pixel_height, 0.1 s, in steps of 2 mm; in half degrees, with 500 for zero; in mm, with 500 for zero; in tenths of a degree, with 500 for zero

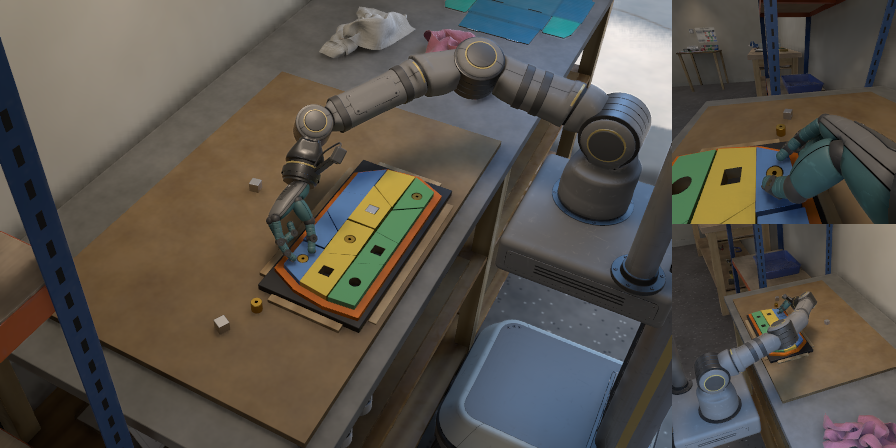R -49 900 882, 37 69 -63, -86 -2 -52, 13, tips 13 21 104, 13 57 106, 6 38 53. Base. Camera 1798, 1 69 73, 100 -1 0

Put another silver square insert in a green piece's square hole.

R300250449500500500499t500499500i500501500m500498505 B500500500
